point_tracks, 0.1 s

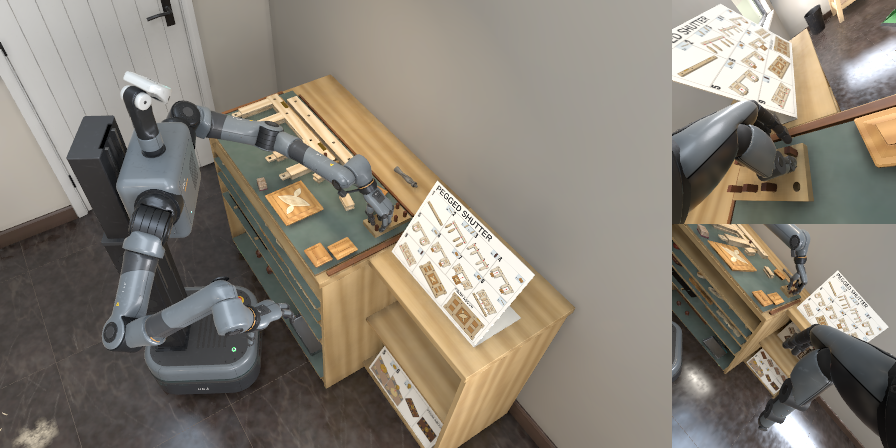R -185 277 1458, 1 65 76, 67 -57 48, 96, tips 17 -13 122, 29 106 123, 6 107 125, -18 107 121. L 143 3 1847, 1 65 76, -80 -46 39, 10, tips 17 -28 124, 25 -64 125, 6 -44 75, -13 -40 66. Base. Camera 2294, 0 -65 -76
0: (261.2, 301.7, 1.367)
1: (250.2, 340.3, 1.430)
2: (281.6, 312.0, 1.486)
3: (0.017, -0.013, 0.122)
4: (0.029, 0.106, 0.123)
5: (0.006, 0.107, 0.125)
6: (-0.018, 0.107, 0.121)
10: (378.9, 199.8, 1.755)
11: (373.3, 221.8, 1.853)
12: (380.6, 225.8, 1.841)
13: (0.017, -0.028, 0.124)
14: (0.025, -0.064, 0.125)
15: (0.006, -0.044, 0.075)
16: (-0.013, -0.040, 0.066)
base: (0.000, 0.000, 0.000)

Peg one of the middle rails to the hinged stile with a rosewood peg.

0: (261.1, 301.6, 1.367)
1: (250.1, 340.2, 1.430)
2: (281.6, 311.9, 1.486)
4: (0.029, 0.106, 0.124)
10: (378.9, 199.8, 1.755)
11: (374.3, 222.3, 1.851)
12: (379.6, 225.2, 1.842)
13: (0.017, -0.033, 0.124)
14: (0.025, -0.058, 0.125)
15: (0.006, -0.044, 0.074)
16: (-0.013, -0.040, 0.067)
